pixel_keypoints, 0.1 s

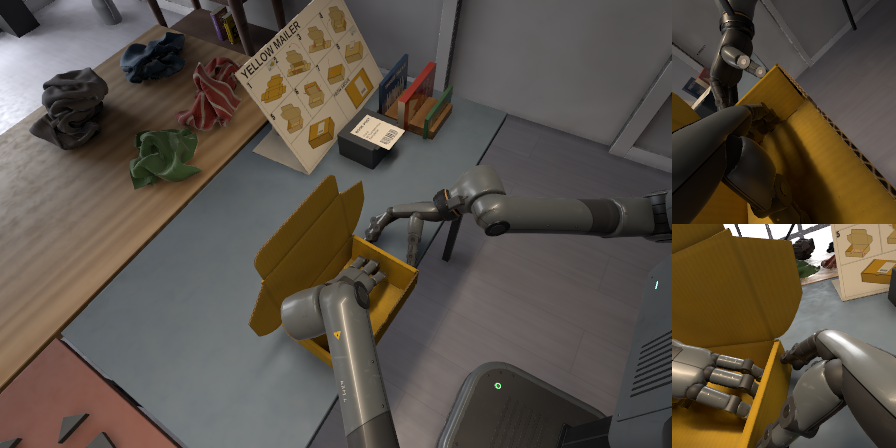R 110 54 838, -42 88 21, -73 -46 50, 94, tips 14 -10 122, 28 98 126, 6 102 125, -18 102 121. L 46 164 825, 7 48 88, -59 73 -35, 96, tips 17 32 110, 31 -122 112, 6 -121 113, -20 -124 109. Base. Camera 794, -10 -55 -83

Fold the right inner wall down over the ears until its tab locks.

R575465497570562499529523494t504502501i501507498m500500500r500500500 L524582504508647503541581503t500500500i501489493m500486494r499493495 B500500500
